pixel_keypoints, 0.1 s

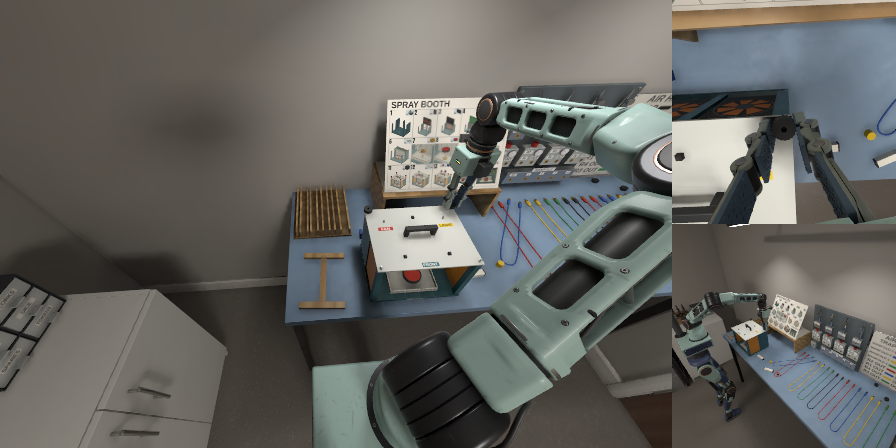R 359 -69 748, 0 66 75, 96 -21 19, 25. Base. Head -5 49. Camera 728, 0 -66 -75

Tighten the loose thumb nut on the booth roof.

R631417500610464508620466492 B500500500 E501499
